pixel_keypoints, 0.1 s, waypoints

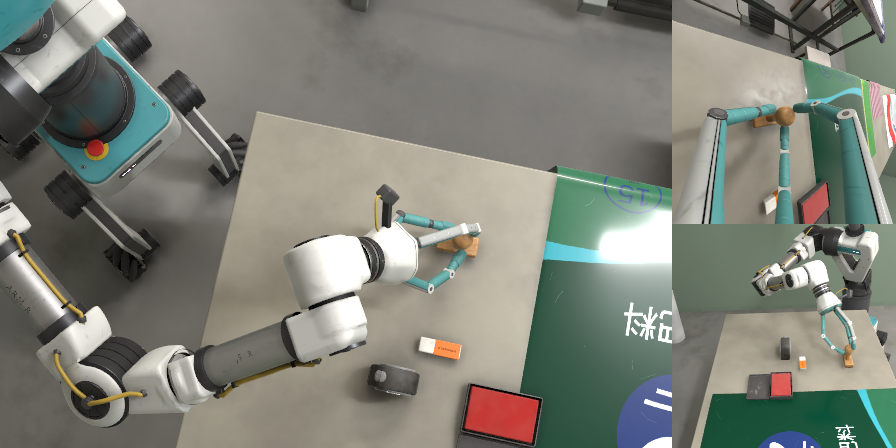R 181 20 1246, 68 -12 72, 61 63 -48, 31, tips 0 -20 199, 19 11 199, -20 13 199. Camera 1292, 1 -17 -98

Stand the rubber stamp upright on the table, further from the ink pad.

R564540489600500493632544486t500488500i509505500m490505500
